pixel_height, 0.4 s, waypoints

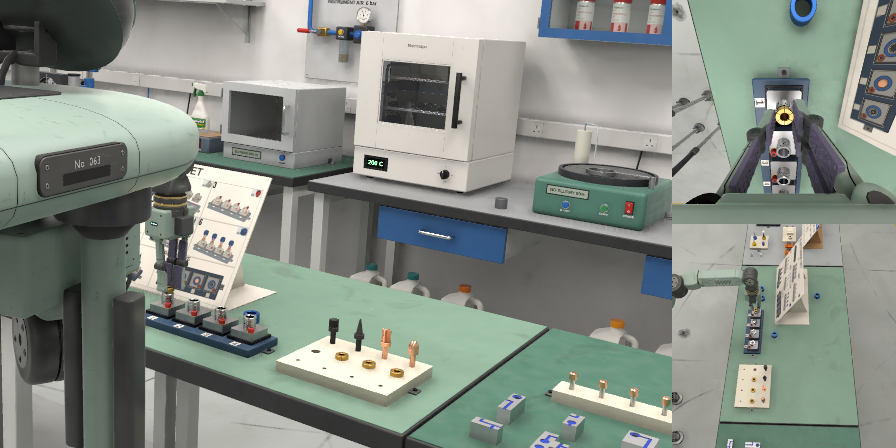R -294 502 1624, 0 100 0, 54 0 84, 21. Base. Camera 584, 1 22 98, 100 -7 0

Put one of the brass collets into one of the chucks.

R167281079500500500512 B500500500
